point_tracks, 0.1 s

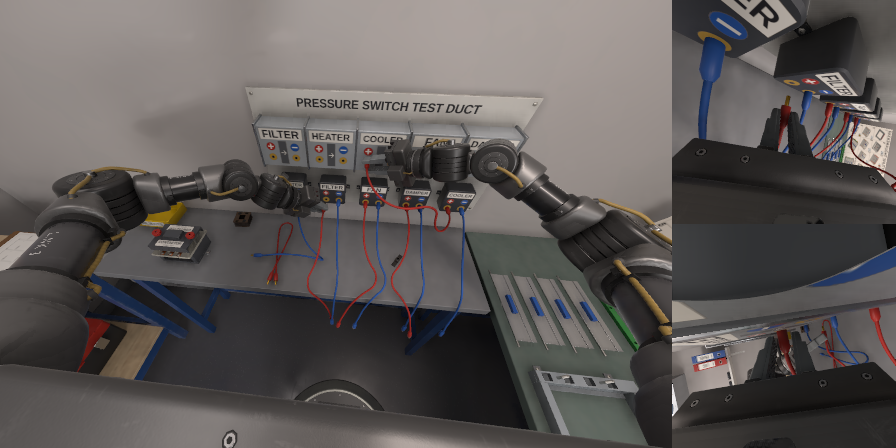R 91 -162 620, -77 -14 63, 42 63 65, 22. L -46 -52 739, 61 15 77, 76 -36 -53, 12. Base. Head 6 49. Camera 1532, 0 -66 -75
0: (410.2, 162.9, 0.544)
1: (365.3, 158.1, 0.606)
2: (370.3, 170.3, 0.634)
10: (293.6, 198.7, 0.646)
11: (324.8, 205.4, 0.730)
12: (317.6, 209.3, 0.747)
base: (0.000, 0.000, 0.000)
head: (0.099, 0.850)

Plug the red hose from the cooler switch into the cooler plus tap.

0: (410.9, 162.9, 0.544)
1: (365.5, 157.0, 0.603)
2: (371.2, 171.2, 0.635)
10: (294.8, 196.2, 0.650)
11: (324.3, 203.9, 0.738)
12: (319.8, 206.3, 0.749)
